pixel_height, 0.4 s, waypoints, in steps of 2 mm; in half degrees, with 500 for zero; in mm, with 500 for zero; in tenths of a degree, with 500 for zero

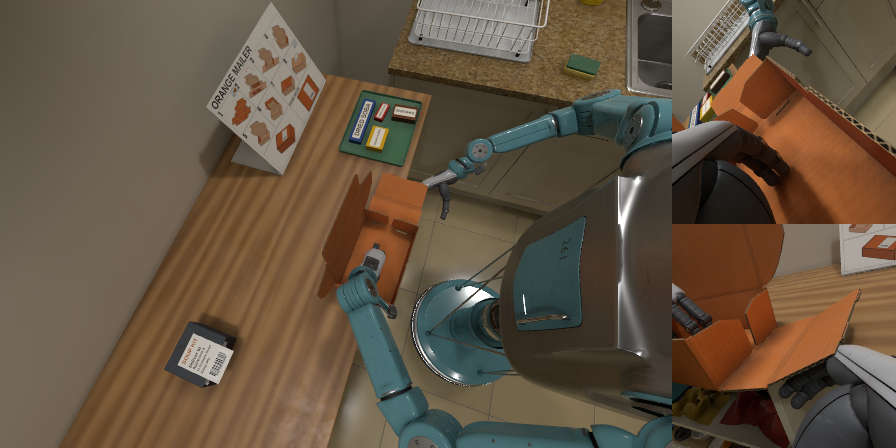R 217 871 387, -16 56 -81, -97 8 24, 75, tips 15 2 124, 21 92 125, 4 92 125. L 39 845 207, -7 100 3, -37 1 -93, 71, tips 15 -4 125, 21 -91 126, 5 -90 125. Base. Camera 1762, -6 92 38, 100 7 0

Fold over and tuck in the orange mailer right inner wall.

R426211468510510477501t500500500i500500500m500500500 L370272453501500499482t501485500i500509501m499505500 B500500500
